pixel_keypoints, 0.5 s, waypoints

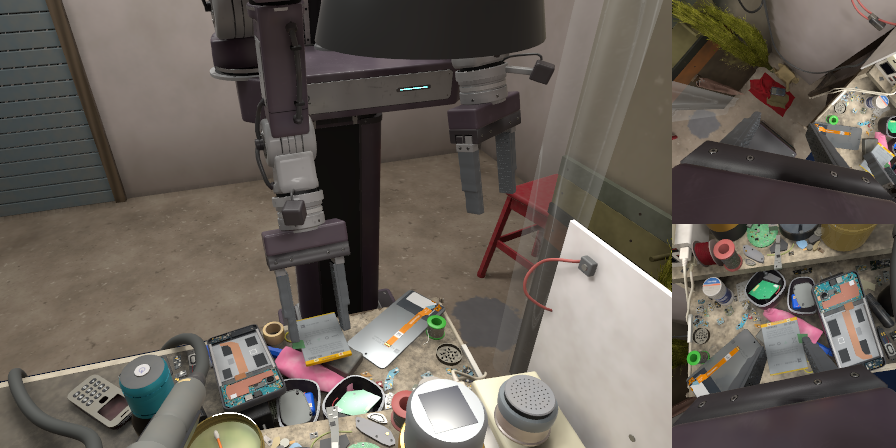R -24 144 628, 15 98 13, -96 18 -22, 62. L 238 -44 681, 20 91 36, -75 38 -54, 78. Camera 504, -4 -84 -53

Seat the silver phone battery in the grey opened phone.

R423513533468623509419647500 L647339500
